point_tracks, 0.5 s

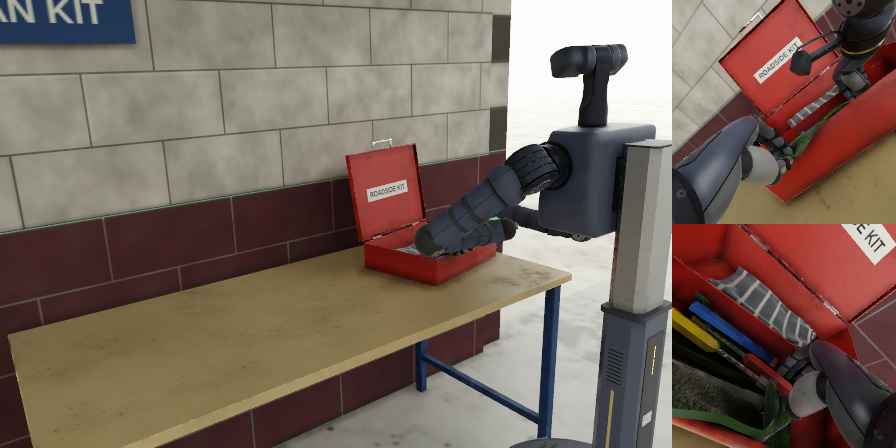R 477 107 2096, -1 95 31, -71 -22 67, 28, tips 15 26 124, 21 67 125, 4 72 126, -12 67 122, -27 70 109. L 422 99 1870, -27 76 58, 59 61 -53, 0, tips 16 -45 122, 20 -58 125, 4 -56 124, -13 -53 122, -28 -54 109. Base. Camera 697, -4 -97 -25
0: (460.9, 221.0, 2.059)
1: (463.8, 252.2, 2.080)
2: (453.1, 249.0, 2.112)
3: (0.015, 0.026, 0.124)
4: (0.021, 0.067, 0.125)
5: (0.004, 0.072, 0.126)
6: (-0.012, 0.067, 0.122)
7: (-0.027, 0.070, 0.109)
10: (471.9, 225.3, 1.800)
11: (459.3, 253.7, 1.865)
12: (455.2, 249.9, 1.875)
13: (0.016, -0.045, 0.122)
14: (0.020, -0.058, 0.125)
15: (0.004, -0.056, 0.124)
16: (-0.013, -0.053, 0.122)
17: (-0.028, -0.054, 0.109)
base: (0.000, 0.000, 0.000)

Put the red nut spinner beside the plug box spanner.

0: (459.7, 223.7, 2.068)
1: (463.7, 254.8, 2.085)
2: (453.2, 252.2, 2.117)
4: (0.021, 0.066, 0.125)
5: (0.004, 0.071, 0.125)
7: (-0.028, 0.070, 0.109)
10: (471.1, 225.6, 1.804)
11: (458.6, 254.0, 1.868)
12: (454.5, 250.3, 1.879)
13: (0.016, -0.054, 0.118)
14: (0.020, -0.049, 0.122)
15: (0.004, -0.054, 0.123)
